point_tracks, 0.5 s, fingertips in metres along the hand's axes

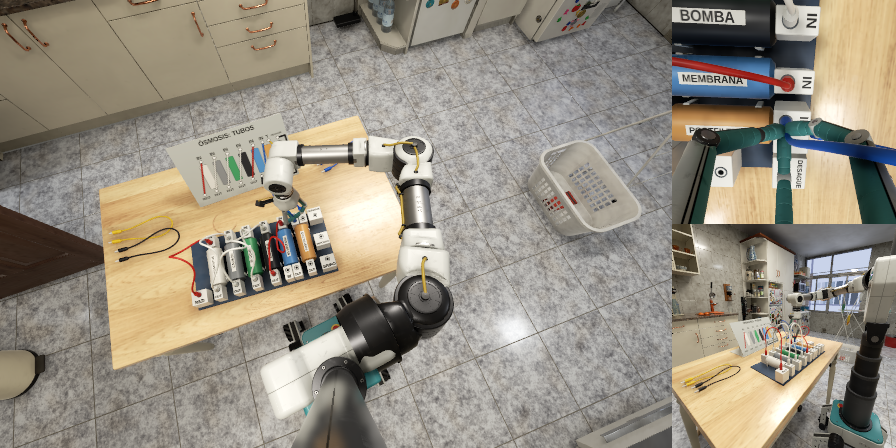R -155 -25 1096, 0 35 94, 20 -92 34, 1, tips 0 -5 200, 7 3 200, -7 4 200. Base. Camera 1121, 0 -36 -93
0: (286.9, 202.1, 0.984)
1: (291.2, 218.5, 1.092)
2: (292.6, 213.3, 1.100)
3 thumb: (0.000, -0.005, 0.200)
4 index: (0.007, 0.003, 0.200)
5 middle: (-0.007, 0.004, 0.200)
base: (0.000, 0.000, 0.000)

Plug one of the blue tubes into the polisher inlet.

0: (287.2, 201.5, 0.981)
1: (290.4, 222.3, 1.084)
2: (294.1, 208.9, 1.103)
3 thumb: (0.000, 0.019, 0.190)
4 index: (-0.022, -0.014, 0.185)
5 middle: (0.023, -0.013, 0.186)
